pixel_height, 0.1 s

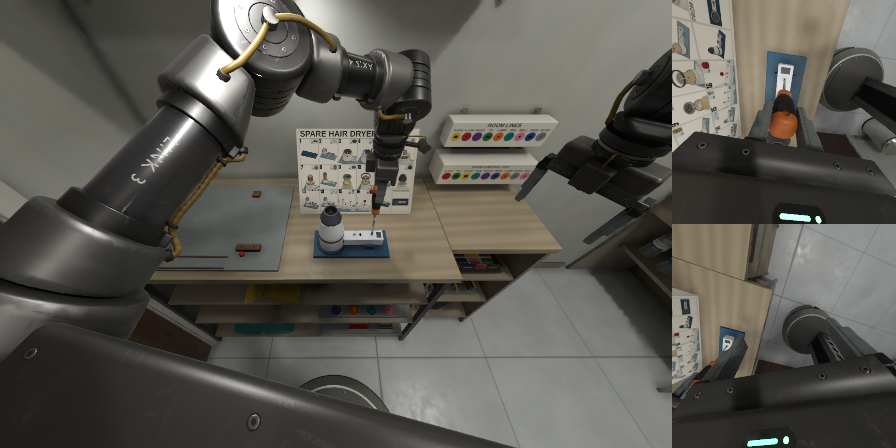R 396 299 281, 0 100 0, 52 0 -86, 110. L 116 408 458, 0 100 0, -10 0 -100, 31. Base. Camera 640, 0 76 65, 100 0 0

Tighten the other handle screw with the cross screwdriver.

R554212341 L379194229500554500469 B500500500
